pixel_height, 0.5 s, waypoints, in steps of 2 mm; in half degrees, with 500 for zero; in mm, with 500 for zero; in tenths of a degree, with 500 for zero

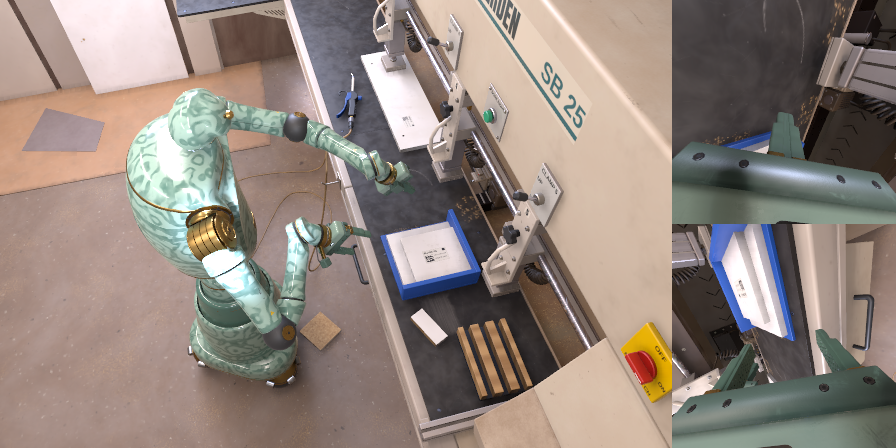R 15 1394 909, 80 58 19, -56 82 -13, 84. L 190 1383 1105, 63 76 15, 75 -64 17, 0. Base. Camera 2379, -3 82 58, 100 4 0

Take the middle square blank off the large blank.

R357242493 L410188498 B490384499
